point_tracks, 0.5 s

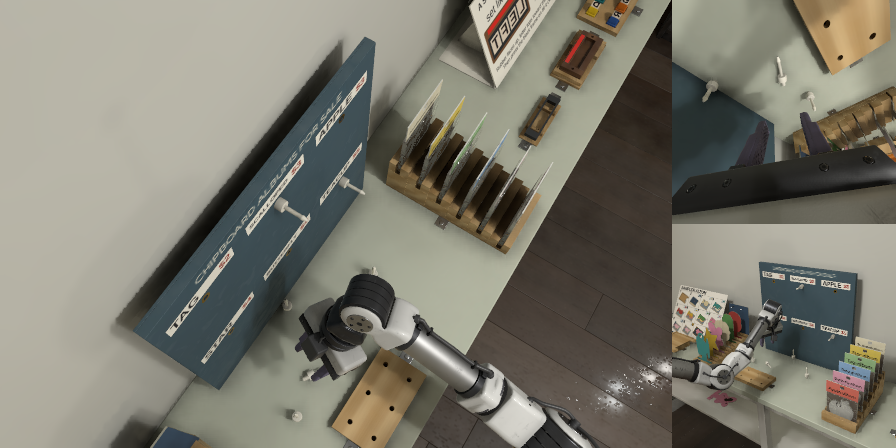R -42 225 1021, -38 52 77, 50 81 -30, 45. Base. Camera 1162, 0 -37 -93
0: (337.4, 331.2, 0.929)
1: (300.3, 342.0, 1.031)
2: (319.3, 376.3, 1.012)
base: (0.000, 0.000, 0.000)

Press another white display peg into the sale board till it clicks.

0: (332.4, 337.1, 0.950)
1: (295.7, 349.7, 1.050)
2: (316.1, 384.3, 1.029)
